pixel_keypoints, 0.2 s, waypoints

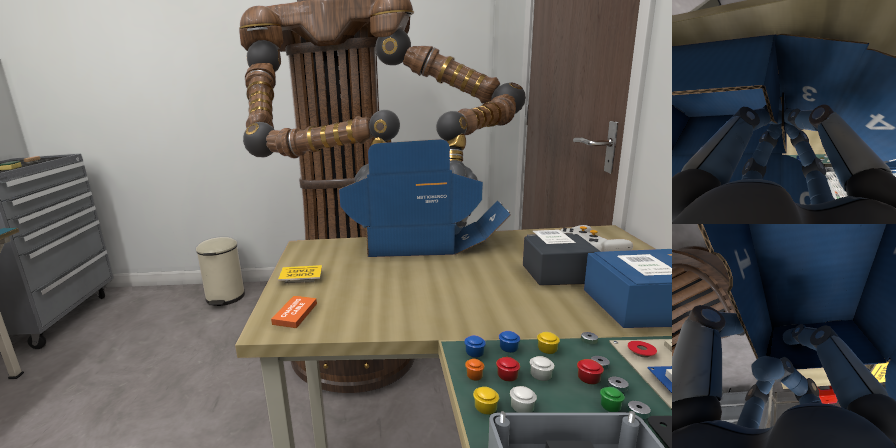R 103 1 1241, -10 94 33, -84 10 -53, 8, tips 0 -54 178, 14 -3 177, 0 -26 112, -11 12 174. L 310 11 1146, -3 99 -12, 85 8 52, 2, tips 0 10 177, 10 -2 177, 0 -11 177, -11 1 177. Base. Camera 440, -8 -95 -31

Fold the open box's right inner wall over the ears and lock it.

R541445504540504505529506502t500489501i492504496m500501501r507483496 L614439501615505499611504503t500476483i465508472m502537471r533492474 B500500500
